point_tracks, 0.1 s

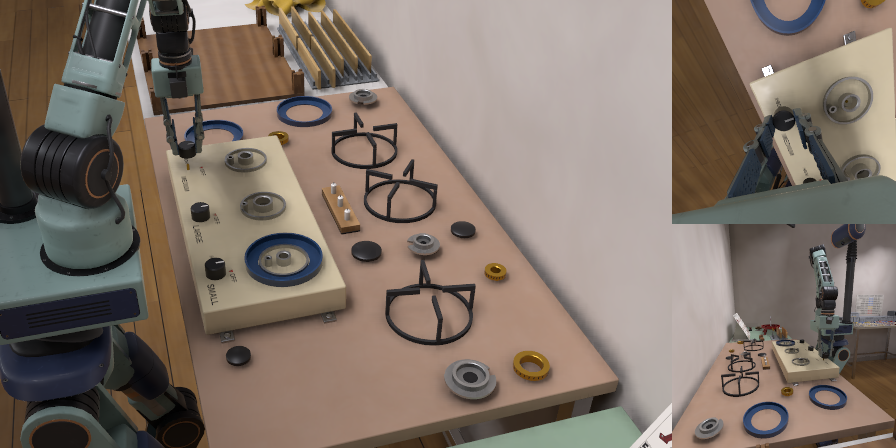R -314 -171 1689, 0 81 59, 98 -12 15, 35. Base. Camera 966, 0 -81 -59
0: (178.5, 89.7, 1.618)
1: (172.0, 142.9, 1.684)
2: (198.4, 140.3, 1.693)
base: (0.000, 0.000, 0.000)

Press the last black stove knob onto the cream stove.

0: (178.8, 89.6, 1.617)
1: (180.5, 142.0, 1.686)
2: (190.3, 141.0, 1.689)
